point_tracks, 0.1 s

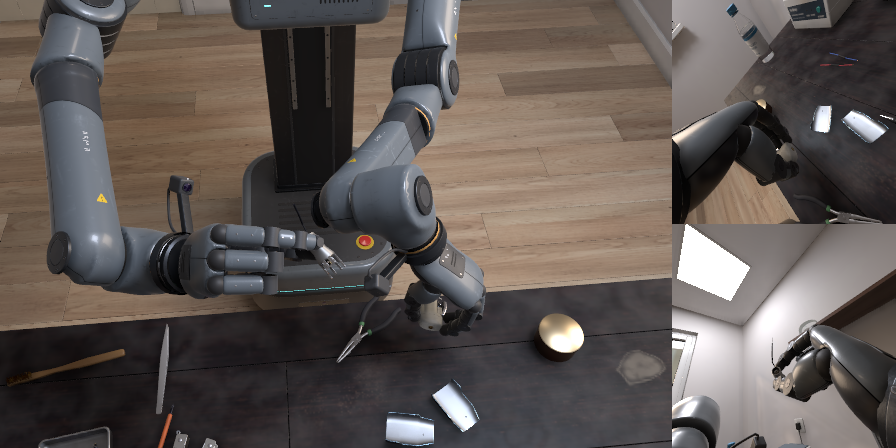R -28 25 569, 100 3 -4, -3 -6 -100, 1, tips 17 34 123, 25 59 125, 6 45 63, -14 43 56. L 132 127 808, -15 58 80, -96 -27 1, 28, tips 17 -21 124, 25 -64 125, 6 -66 124, -13 -42 57. Camera 806, 0 -61 -79
0: (178.9, 245.5, 0.573)
1: (306.2, 250.2, 0.579)
2: (304.4, 249.8, 0.558)
3: (0.017, 0.034, 0.123)
4: (0.025, 0.059, 0.125)
5: (0.006, 0.045, 0.063)
6: (-0.014, 0.043, 0.056)
10: (462.9, 271.2, 0.712)
11: (416.9, 313.1, 0.808)
12: (451.5, 322.7, 0.808)
13: (0.017, -0.021, 0.124)
14: (0.025, -0.064, 0.125)
15: (0.006, -0.066, 0.124)
16: (-0.013, -0.042, 0.057)

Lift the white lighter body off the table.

0: (187.9, 226.9, 0.562)
1: (316.9, 218.4, 0.555)
2: (312.9, 218.0, 0.535)
3: (0.019, 0.043, 0.121)
4: (0.023, 0.050, 0.122)
6: (-0.013, 0.043, 0.056)
10: (464.9, 266.6, 0.699)
11: (414.7, 316.8, 0.785)
12: (438.1, 324.7, 0.787)
13: (0.019, -0.037, 0.121)
14: (0.024, -0.054, 0.122)
15: (0.006, -0.060, 0.121)
16: (-0.013, -0.041, 0.057)
